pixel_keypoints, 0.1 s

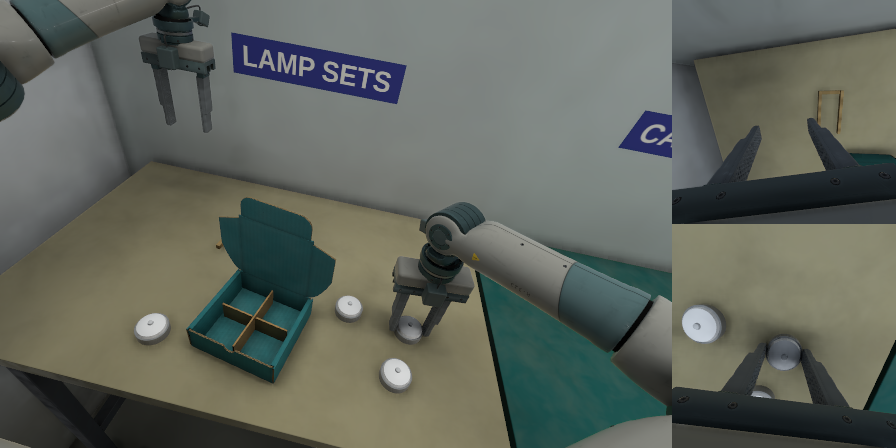R 150 206 672, -13 77 63, 99 16 1, 56. L -329 -228 743, -13 76 63, 98 21 -5, 74. Camera 585, 13 -76 -63

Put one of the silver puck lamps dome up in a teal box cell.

R592586487557641489591649488 L344265487372358485334344493
